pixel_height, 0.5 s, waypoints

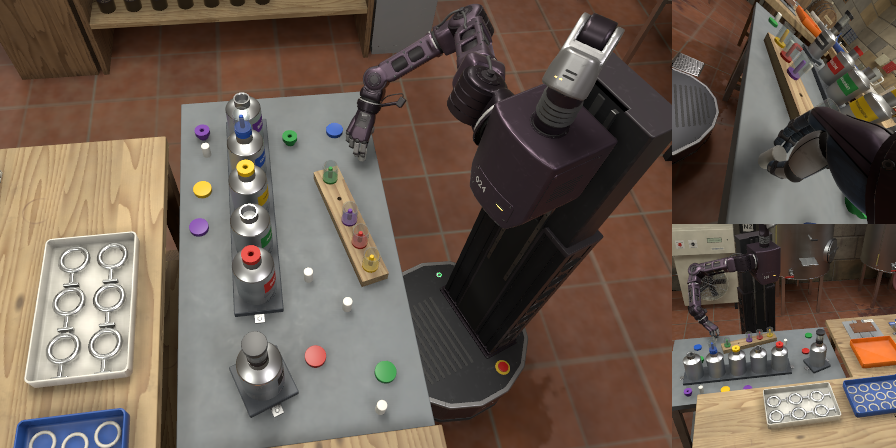R 117 1211 994, 0 100 0, -40 0 -92, 18, tips 13 21 105, 20 53 105, 5 52 106, -8 34 55, -18 33 50. Base. Camera 1250, 3 85 53, 100 -4 0

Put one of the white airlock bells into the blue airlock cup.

R362146052500501500484t500510497i499496499m500495498r500500497l500500498
